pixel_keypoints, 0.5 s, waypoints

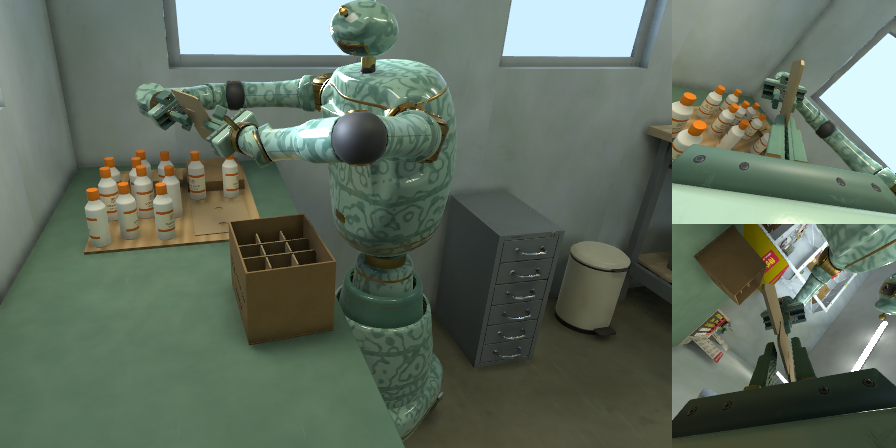R -353 -264 1248, 70 34 -63, 64 -69 34, 22. L -294 -235 1195, -70 -34 63, 64 -68 34, 2. Base. Camera 617, 4 -90 -43

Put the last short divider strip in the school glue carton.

R329322509345345509359327511 L405367497378347497373353498 B500500499
